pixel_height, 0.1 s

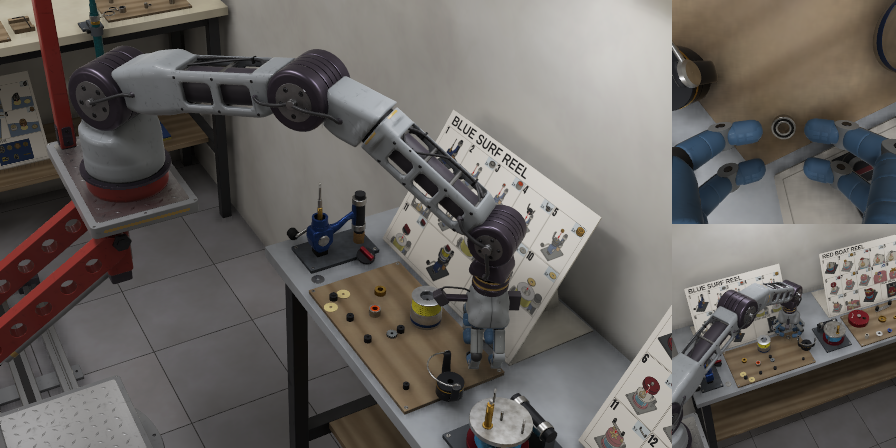R 260 1093 1170, -1 100 0, 1 0 100, 32, tips 18 -24 131, 18 24 130, -18 24 130, -18 -24 130. Base. Camera 1105, 1 58 82, 100 -1 0

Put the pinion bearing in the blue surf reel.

R479355004500500500500t500500500i500500500m500500500r500500500
